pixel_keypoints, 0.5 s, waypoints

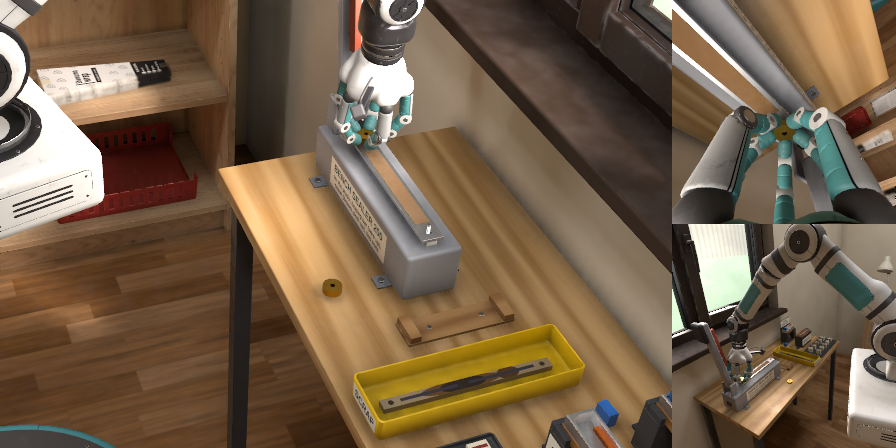R 45 -134 1654, -12 68 72, -31 -72 62, 22, tips 0 -18 146, 17 -5 145, 11 16 146, -10 16 146, -17 -5 145. Base. Camera 1051, 7 -77 -63

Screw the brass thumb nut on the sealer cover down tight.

R542267499523368503535356496t500514492i482507489m488482487r509482489l515505491 B500500500
